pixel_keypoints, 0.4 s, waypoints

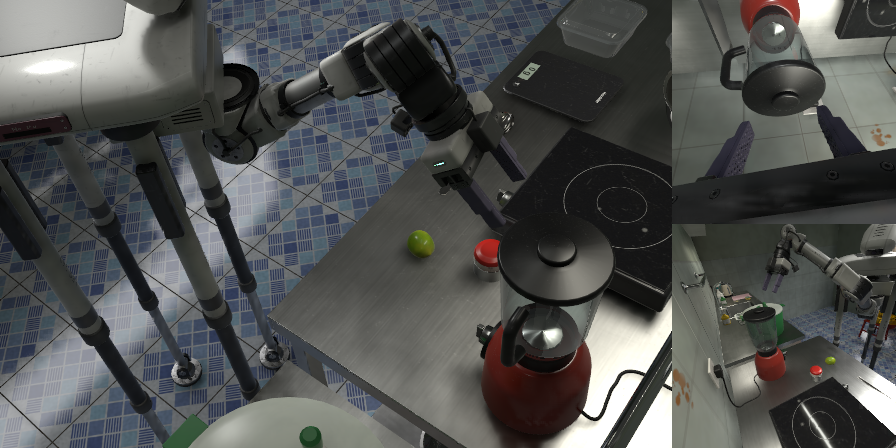R 209 -36 939, 62 68 40, 45 -72 53, 72. Camera 1167, -12 -64 -76

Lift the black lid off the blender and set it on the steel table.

R668424522707565520728487519
